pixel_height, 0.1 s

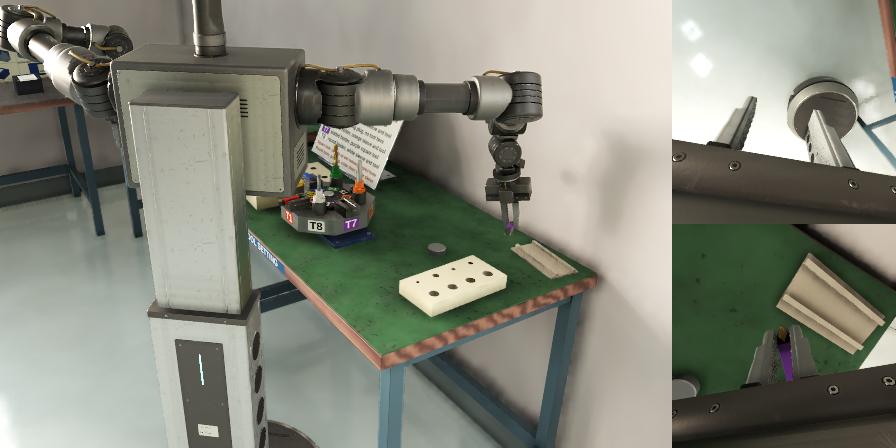R 463 798 1609, 19 98 1, 92 -18 -36, 14. L -584 656 1825, 0 100 0, 98 0 -19, 58. Base. Camera 889, 0 45 89, 100 0 0

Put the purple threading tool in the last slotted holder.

R496218098490462502486 L130143232500500500500
